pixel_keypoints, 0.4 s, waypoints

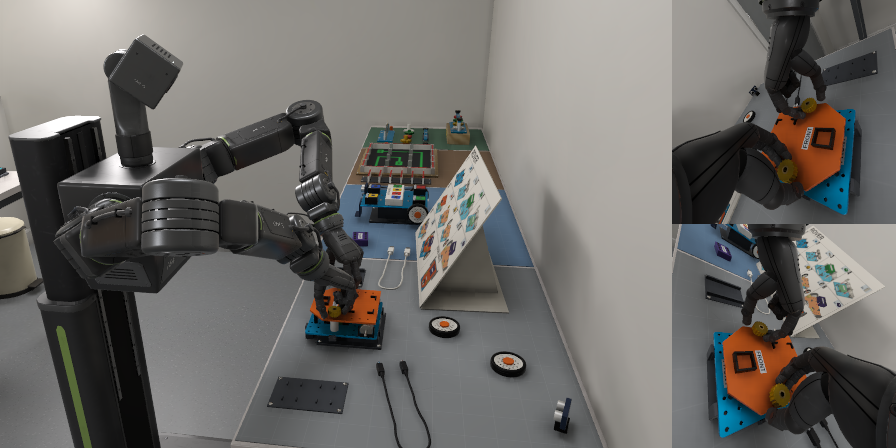R -5 169 1086, -1 93 37, 86 -18 48, 28, tips 12 19 104, 20 60 105, 6 60 105, -8 34 52, -18 33 47. L 11 128 1183, 0 92 39, -66 -29 69, 27, tips 14 -20 104, 19 -59 105, 5 -59 105, -8 -33 50, -18 -33 45. Base. Camera 645, -1 -92 -38

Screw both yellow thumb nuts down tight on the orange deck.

R498543499494636489502616511t500500500m500500500r500500502l500500501 L505510500495587487515588511t500500500i501500500m500501500r500500500l500500500 B500500500
